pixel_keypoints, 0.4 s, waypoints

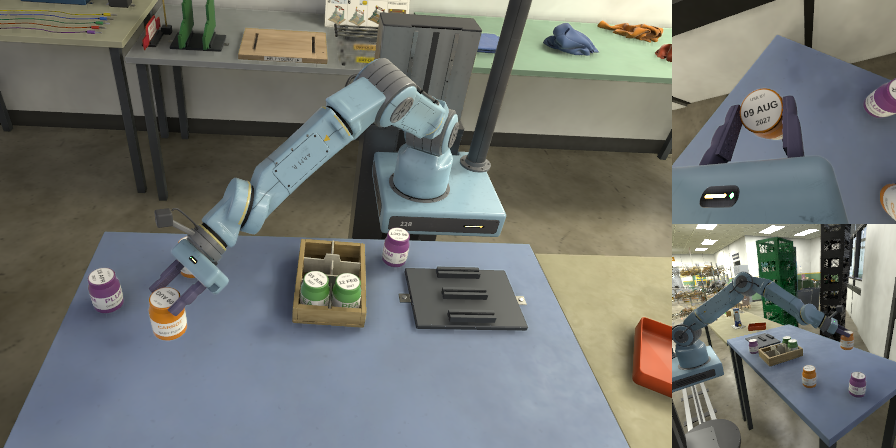R -286 105 858, -67 70 -23, -70 -49 52, 47. Camera 803, 7 -78 -63

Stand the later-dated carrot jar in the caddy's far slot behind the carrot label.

R443455575411541578389518566
